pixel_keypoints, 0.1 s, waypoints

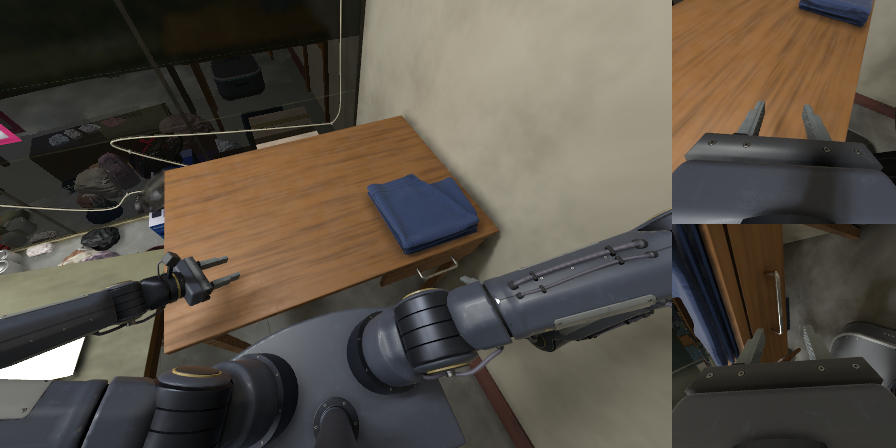R 396 197 744, -27 -14 95, 28 93 22, 56. L -292 121 673, 61 -17 78, 68 62 -40, 54. Base. Head -17 57. Camera 1504, 0 -54 -84

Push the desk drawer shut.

R678633455634584461640624463 L345588499402582496385548504 B500500500 E501500
